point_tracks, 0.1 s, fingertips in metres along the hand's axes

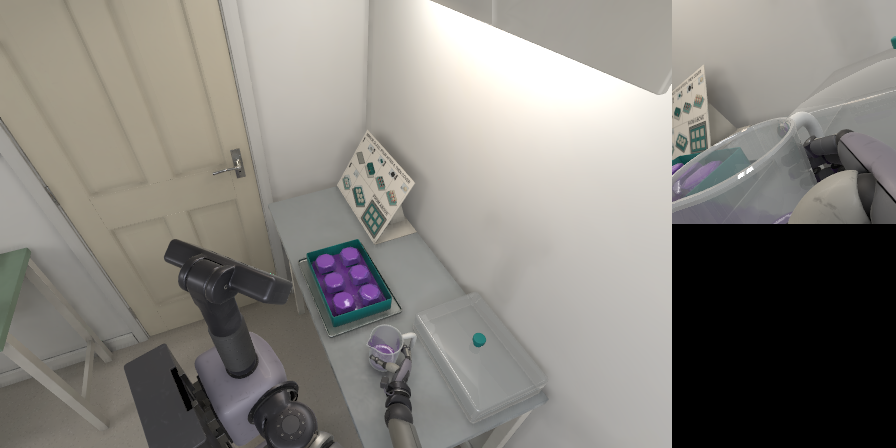R 151 367 1112, -49 -41 77, 86 -38 35, 81, tips 18 -13 102, 17 82 105, 3 81 106, -10 79 102. Base. Camera 1099, -3 -73 -68
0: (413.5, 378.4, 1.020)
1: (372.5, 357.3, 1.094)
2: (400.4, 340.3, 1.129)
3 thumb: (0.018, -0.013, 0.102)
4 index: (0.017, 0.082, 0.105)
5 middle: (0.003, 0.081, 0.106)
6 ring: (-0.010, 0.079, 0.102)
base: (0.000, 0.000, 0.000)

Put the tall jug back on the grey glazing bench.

0: (413.5, 378.3, 1.019)
1: (374.2, 356.2, 1.095)
2: (398.8, 341.2, 1.126)
3 thumb: (0.018, -0.011, 0.103)
4 index: (0.017, 0.081, 0.105)
5 middle: (0.003, 0.080, 0.106)
